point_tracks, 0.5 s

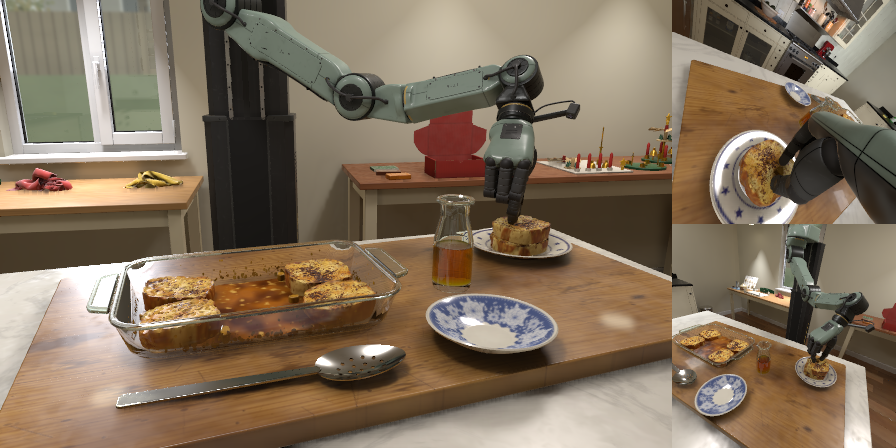R 321 -22 943, 1 96 27, -43 25 -87, 9, tips 19 37 149, 21 76 150, 8 53 89, -13 48 79. Camera 331, -1 -96 -27
0: (518.3, 143.9, 0.911)
1: (513.8, 208.8, 0.956)
2: (511.6, 212.4, 0.931)
3: (0.019, 0.037, 0.149)
4: (0.021, 0.076, 0.150)
5: (0.008, 0.053, 0.089)
6: (-0.013, 0.048, 0.079)

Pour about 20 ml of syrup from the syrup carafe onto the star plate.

0: (519.2, 126.0, 0.903)
1: (514.9, 192.3, 0.949)
2: (512.3, 195.8, 0.920)
3: (0.019, 0.034, 0.148)
4: (0.020, 0.080, 0.150)
5: (0.008, 0.053, 0.090)
